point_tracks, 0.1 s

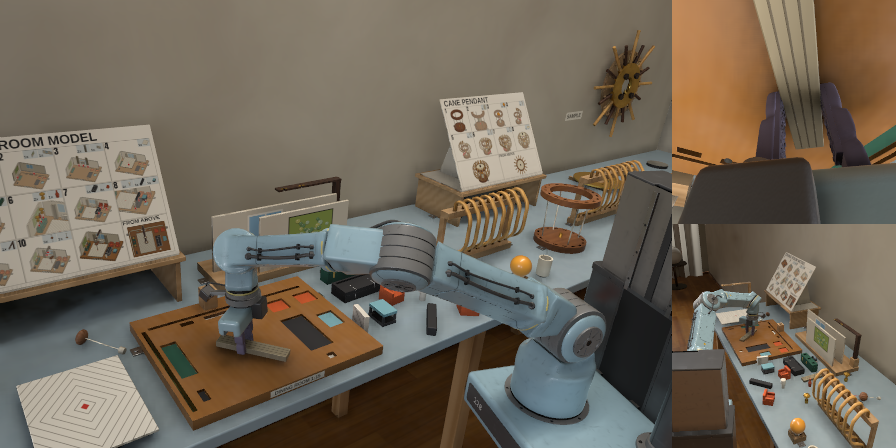R -178 231 1142, 3 93 38, -25 37 -89, 26. Base. Camera 702, 7 -91 -40
0: (241.3, 285.2, 1.097)
1: (251.0, 331.5, 1.163)
2: (242.1, 344.3, 1.121)
base: (0.000, 0.000, 0.000)

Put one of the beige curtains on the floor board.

0: (241.3, 286.9, 1.098)
1: (248.5, 336.7, 1.153)
2: (244.7, 342.2, 1.135)
